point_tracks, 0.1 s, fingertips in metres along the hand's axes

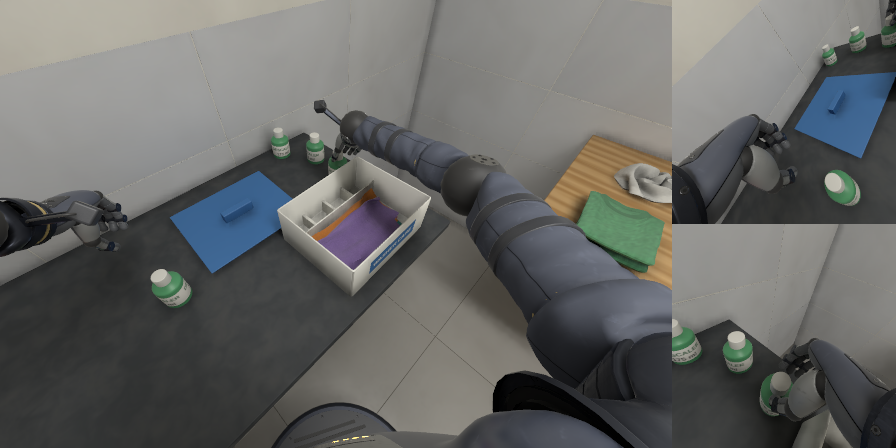R 8 -220 850, -37 43 83, 44 -70 56, 42, tips 15 19 124, 21 76 125, 4 76 125, -13 77 122, -27 78 109. L -400 20 498, -3 53 85, 20 83 -52, 28, tips 15 -25 124, 21 -68 125, 4 -68 126, -12 -69 122, -28 -71 109. Base. Head -15 50. Camera 606, 0 -64 -77
0: (353.9, 123.7, 0.751)
1: (333.1, 157.6, 0.833)
2: (341.8, 146.5, 0.868)
3 thumb: (0.015, 0.019, 0.124)
4 index: (0.021, 0.076, 0.125)
5 middle: (0.004, 0.076, 0.125)
6 ring: (-0.013, 0.077, 0.122)
7 little: (-0.027, 0.078, 0.109)
10: (60.7, 192.5, 0.397)
11: (112.0, 245.5, 0.486)
12: (117.7, 222.9, 0.511)
13 thumb: (0.015, -0.025, 0.124)
14 index: (0.021, -0.068, 0.125)
15 middle: (0.004, -0.068, 0.126)
16 ring: (-0.012, -0.069, 0.122)
17 little: (-0.028, -0.071, 0.109)
base: (0.000, 0.000, 0.000)
head: (-0.264, 0.873)

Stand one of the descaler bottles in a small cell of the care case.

0: (353.9, 124.0, 0.751)
1: (333.3, 157.4, 0.834)
2: (341.5, 147.0, 0.866)
3 thumb: (0.015, 0.024, 0.123)
4 index: (0.021, 0.073, 0.125)
5 middle: (0.004, 0.075, 0.125)
6 ring: (-0.013, 0.073, 0.122)
7 little: (-0.027, 0.074, 0.109)
10: (60.7, 192.5, 0.397)
11: (112.0, 245.6, 0.485)
12: (117.7, 222.8, 0.511)
13 thumb: (0.015, -0.024, 0.125)
17 little: (-0.028, -0.071, 0.110)
